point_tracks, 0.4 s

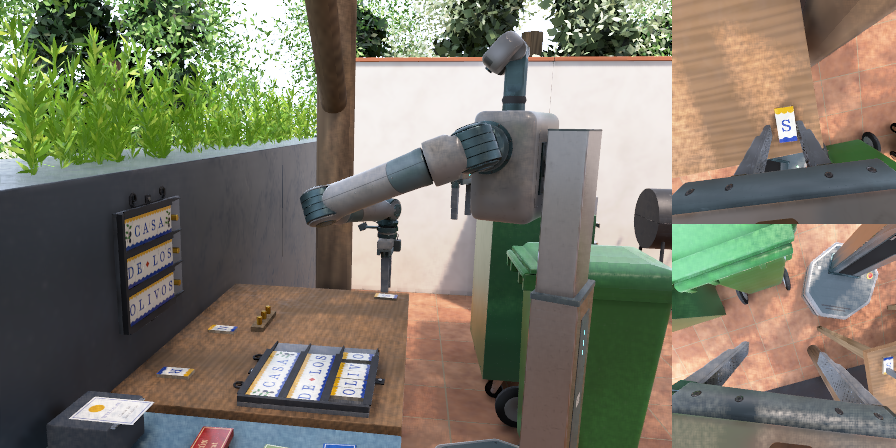R 479 -38 2080, -2 98 18, -56 14 -82, 128. L 164 206 1798, -1 98 18, 22 -17 96, 46. Base. Camera 1367, 1 -98 -18
0: (462.1, 181.8, 2.058)
1: (467.2, 210.8, 2.140)
2: (452.8, 215.6, 2.019)
10: (385.7, 249.8, 1.777)
11: (386.1, 282.4, 1.829)
12: (383.4, 288.0, 1.766)
base: (0.000, 0.000, 0.000)

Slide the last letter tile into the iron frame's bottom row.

0: (462.0, 181.8, 2.058)
1: (467.1, 210.8, 2.140)
2: (452.7, 215.6, 2.019)
10: (386.0, 250.7, 1.782)
11: (386.3, 283.2, 1.835)
12: (383.6, 288.9, 1.772)
